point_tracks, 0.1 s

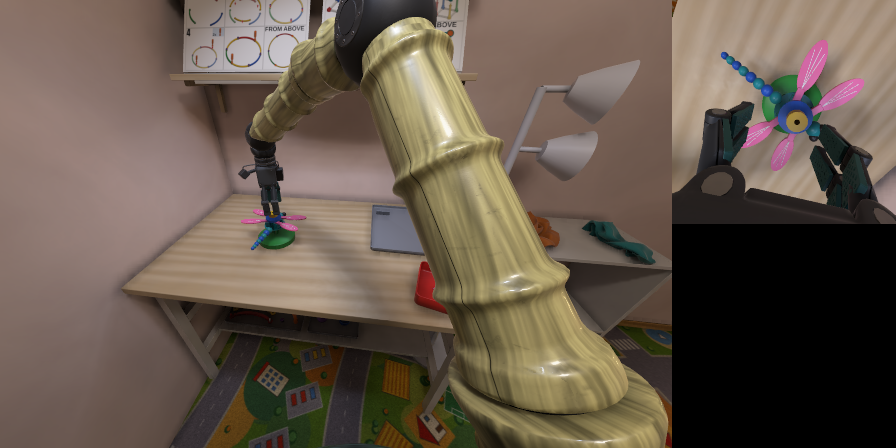R -221 -66 784, 0 84 55, -15 -54 83, 84. Base. Head -19 33. Camera 531, 0 -84 -55
0: (266.3, 171.1, 0.719)
1: (270.7, 211.5, 0.742)
2: (273.2, 197.6, 0.827)
base: (0.000, 0.000, 0.000)
head: (-0.331, 0.580)

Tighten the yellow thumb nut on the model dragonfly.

0: (269.8, 171.1, 0.681)
1: (273.9, 216.0, 0.692)
2: (276.7, 197.0, 0.801)
head: (-0.328, 0.580)
